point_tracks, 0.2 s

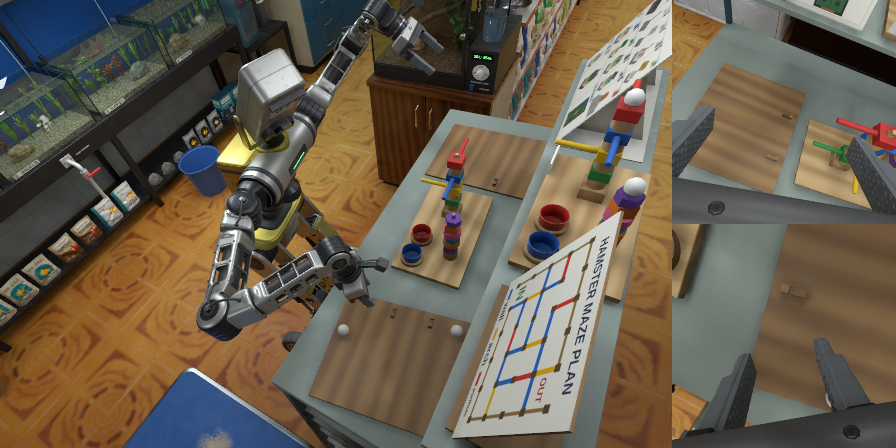R 79 174 1027, 40 53 74, 14 77 -62, 49. L 276 -464 1140, 81 54 22, -34 75 -57, 110. Base. Camera 1010, -16 -64 -75
0: (348.2, 270.7, 0.937)
1: (363.7, 280.0, 1.048)
2: (368.8, 303.9, 1.005)
10: (400.1, 30.5, 1.114)
11: (428.3, 70.4, 1.103)
12: (437.7, 46.6, 1.177)
base: (0.000, 0.000, 0.000)

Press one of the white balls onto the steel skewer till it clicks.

0: (338.0, 283.8, 0.940)
1: (350.4, 295.2, 1.051)
2: (352.5, 318.7, 1.009)
